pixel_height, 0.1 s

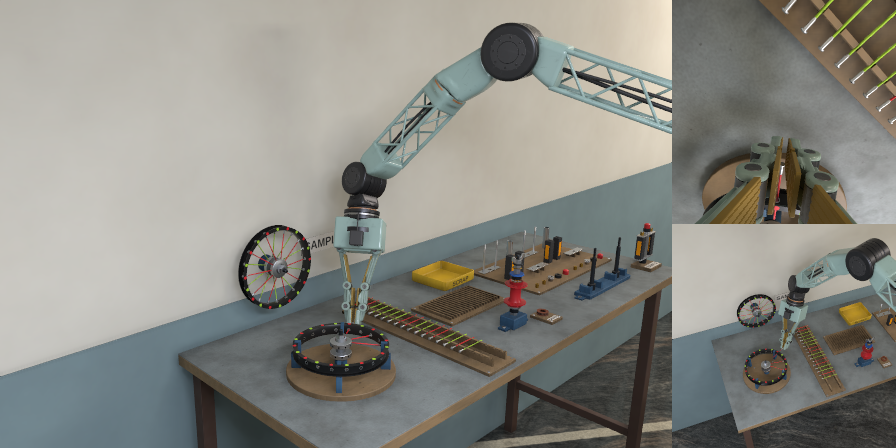R 42 673 1512, -8 91 -40, 98 0 -21, 5. Base. Camera 733, 0 28 96, 100 0 0

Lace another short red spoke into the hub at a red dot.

R352318064500500500495
